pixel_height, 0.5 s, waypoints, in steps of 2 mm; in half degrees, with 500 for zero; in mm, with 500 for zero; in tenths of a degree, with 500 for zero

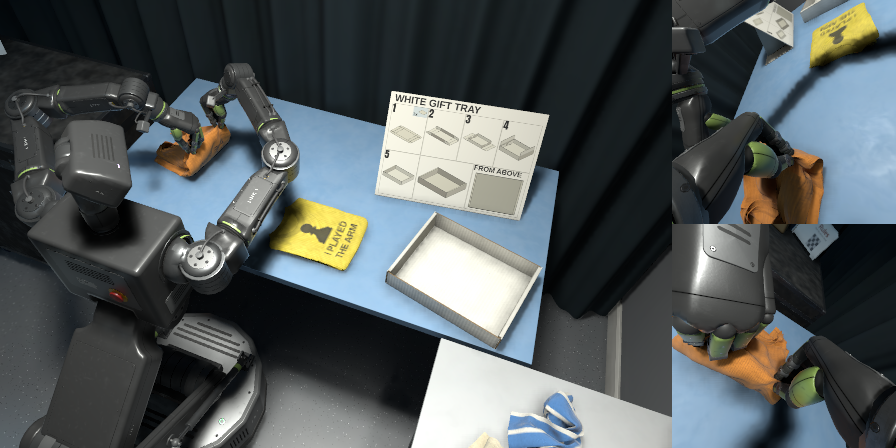R -346 983 1183, 0 100 0, -86 1 50, 0, tips 15 35 124, 21 49 125, 2 47 125, -13 47 122, -28 49 109. L -402 983 1068, 0 100 1, -98 0 -20, 0, tips 14 -39 125, 21 -50 126, 4 -50 125, -13 -47 122, -27 -49 110. Base. Camera 1892, 1 78 63, 100 -1 0

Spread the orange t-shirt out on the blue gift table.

R216121457500500500500t505536482i497479490m503491495r500500500l500501500 L190147457t506462479i498522489m501509495r500499500l500499500
